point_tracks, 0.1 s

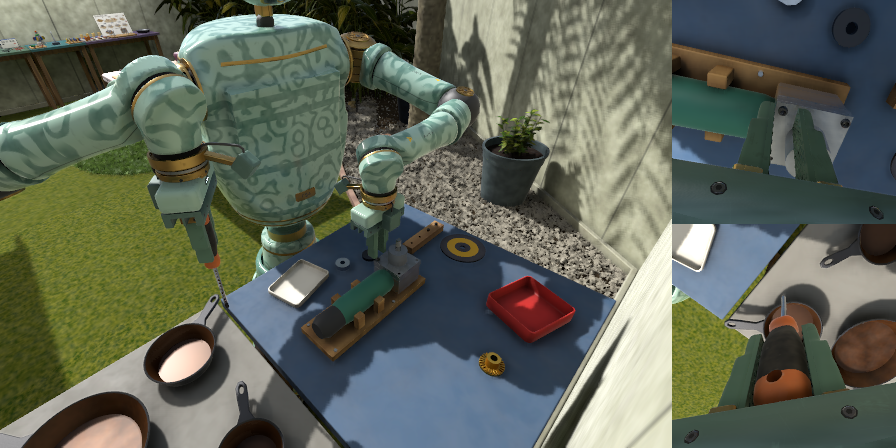R -189 32 510, 3 82 58, 13 57 -81, 30. L 89 54 747, 5 81 59, 74 -43 53, 17. Base. Camera 585, -5 -81 -58
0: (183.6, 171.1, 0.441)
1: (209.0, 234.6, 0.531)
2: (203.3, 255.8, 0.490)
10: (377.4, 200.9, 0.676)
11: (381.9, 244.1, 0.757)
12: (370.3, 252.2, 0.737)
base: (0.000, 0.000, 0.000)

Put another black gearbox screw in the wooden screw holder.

0: (183.7, 170.9, 0.441)
1: (207.5, 240.5, 0.519)
2: (205.2, 248.9, 0.502)
10: (377.4, 205.9, 0.683)
11: (381.9, 248.3, 0.763)
12: (370.4, 256.4, 0.743)
